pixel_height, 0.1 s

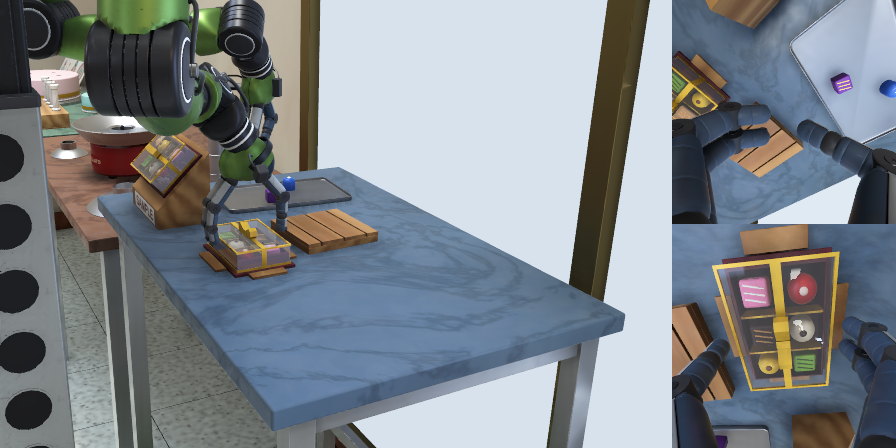R -134 441 1198, -1 100 0, -88 0 -48, 104, tips 0 -61 145, 12 60 146, -12 60 147. L -131 357 1389, 0 100 0, 29 0 96, 22, tips 0 20 129, 12 -19 130, -12 -19 131. Base. Camera 490, 1 34 94, 100 -2 0

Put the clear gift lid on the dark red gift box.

R243207089500500500501t500500500i500500500m500500500 L258149133500500500501t500501500i500500501m500500500 B500500500
